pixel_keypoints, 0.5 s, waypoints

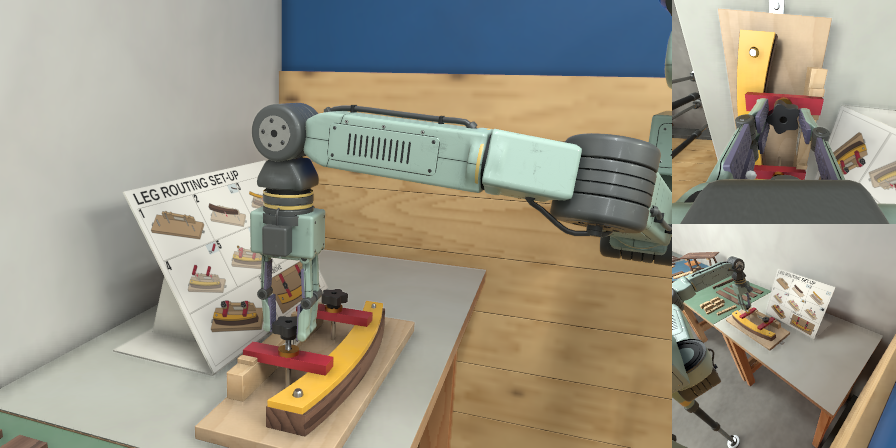R -63 125 785, -2 97 23, -96 -9 28, 39. Base. Camera 424, 2 -97 -23

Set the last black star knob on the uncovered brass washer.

R452524504468659506434651502 B500500500
